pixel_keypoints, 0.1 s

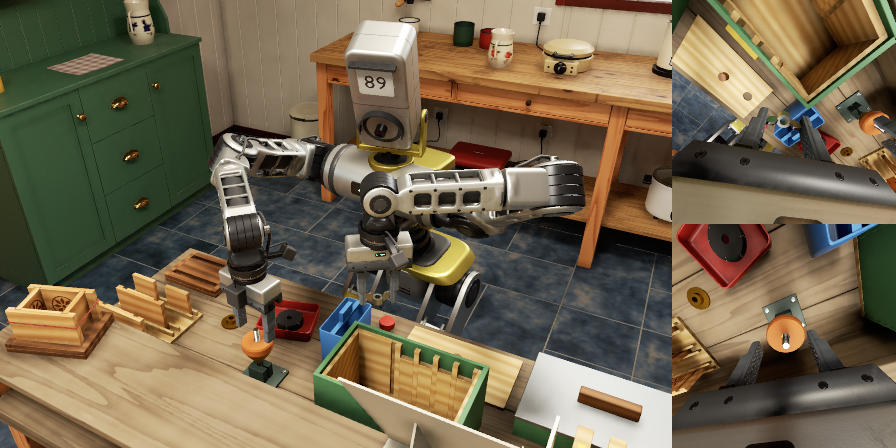R -151 192 1137, 2 85 52, 78 31 -54, 63. L 75 129 1097, 2 85 53, -100 6 -6, 44. Base. Camera 1687, -2 -85 -52

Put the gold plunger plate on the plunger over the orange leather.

R405544512401612507422632516 L541522500526607500555604500 B500500500
